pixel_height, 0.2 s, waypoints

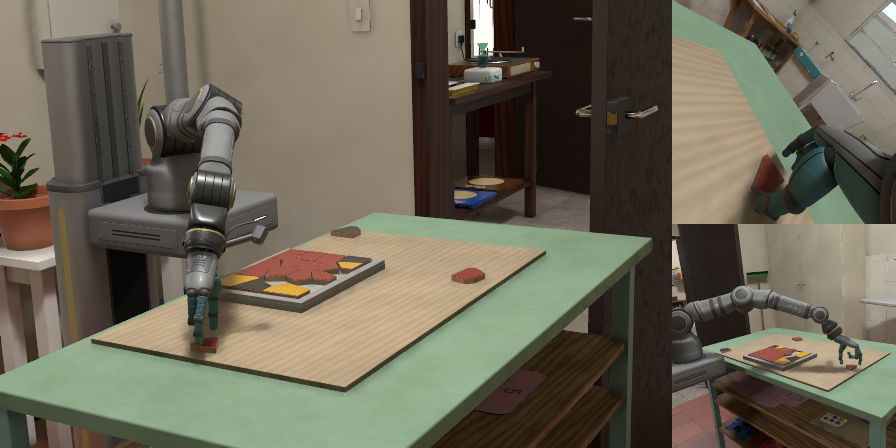R -214 514 1501, 0 100 -2, -20 -2 -98, 38, tips 12 4 104, 12 74 105, 5 36 62. Base. Camera 552, -1 23 97, 100 4 0

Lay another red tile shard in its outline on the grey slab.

R206340022500500500478t500515500i500485500m500500499 B500501500
